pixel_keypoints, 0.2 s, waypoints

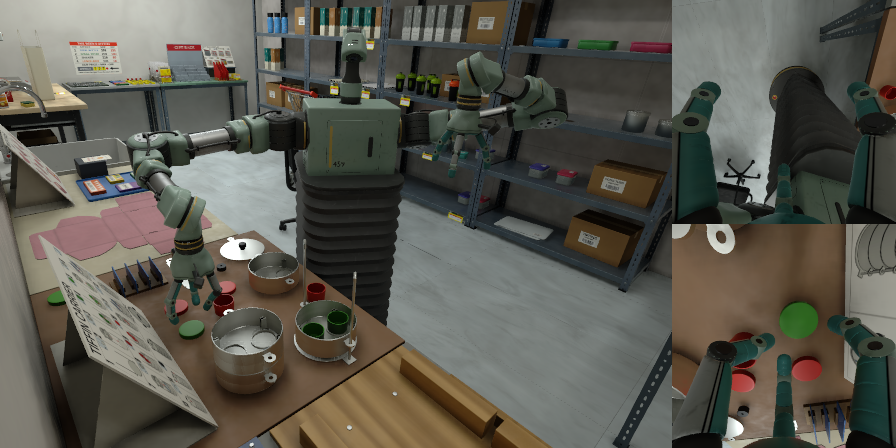R -325 188 932, -4 90 43, -100 -6 3, 50, tips 0 -21 147, 53 31 148, -15 9 147. L 333 -163 1086, -4 90 44, -44 38 -82, 142, tips 0 82 147, 71 -41 147, -71 -41 147. Base. Camera 1499, 4 -90 -43

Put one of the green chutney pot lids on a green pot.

R356552500378619500346616500i505502499m500500500 L628344500614422500625399500 B500500501
